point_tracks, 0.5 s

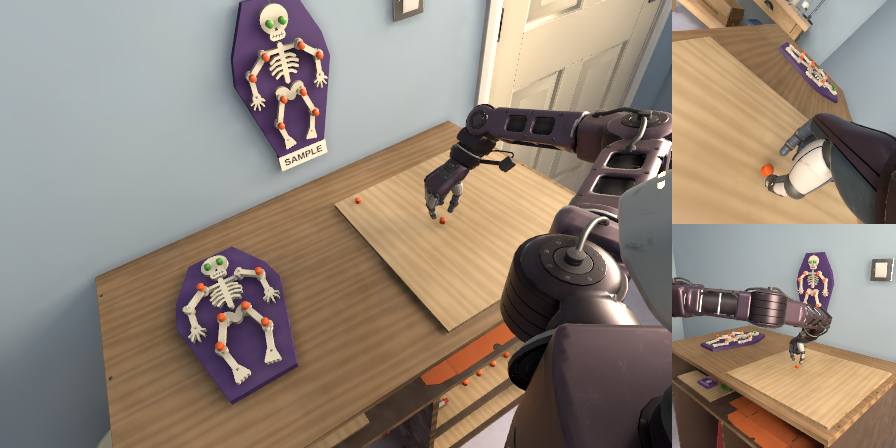R 232 -27 848, 13 71 69, -91 35 -19, 16, tips 12 19 104, 12 59 105, 6 36 62, -8 34 55, -18 33 50. Base. Camera 640, -13 -71 -69
0: (445.2, 165.9, 0.765)
1: (448.6, 207.8, 0.851)
2: (434.3, 213.6, 0.844)
3: (0.012, 0.019, 0.104)
4: (0.012, 0.059, 0.105)
5: (0.006, 0.036, 0.062)
6: (-0.008, 0.034, 0.055)
7: (-0.018, 0.033, 0.050)
base: (0.000, 0.000, 0.000)

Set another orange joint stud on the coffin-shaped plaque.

0: (444.6, 173.7, 0.779)
1: (446.1, 215.0, 0.864)
2: (436.1, 219.0, 0.859)
3: (0.013, 0.026, 0.105)
4: (0.013, 0.051, 0.105)
5: (0.006, 0.037, 0.061)
7: (-0.017, 0.033, 0.049)
